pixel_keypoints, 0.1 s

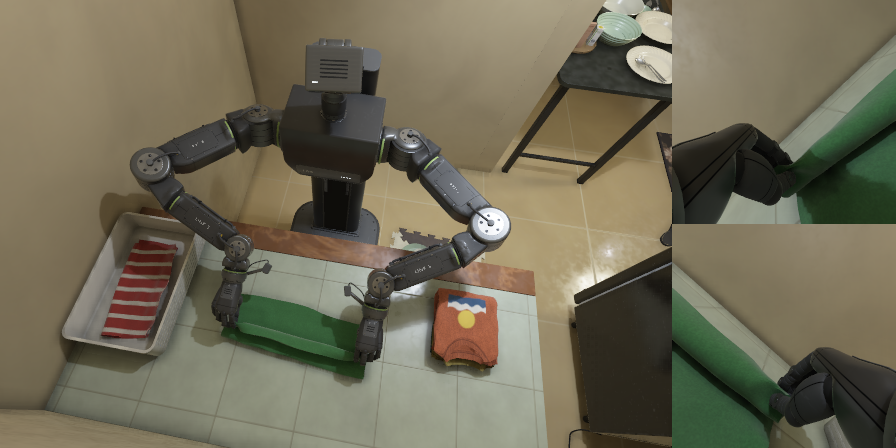R -274 258 983, -11 78 61, -18 59 -79, 0, tips 17 37 102, 18 50 107, 5 46 106, -11 39 102, -23 41 92. L 60 338 950, -11 78 62, 19 -59 78, 0, tips 14 -38 101, 18 -51 107, 3 -49 106, -11 -40 102, -23 -42 91. Base. Camera 1909, 2 -46 -89

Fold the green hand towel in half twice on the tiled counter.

R395595508399636504396645504t500528483i498474488m499490494r500500500 L530645511523685506522695506t503475485i498524489m501513494r500500500l500500500 B500500500
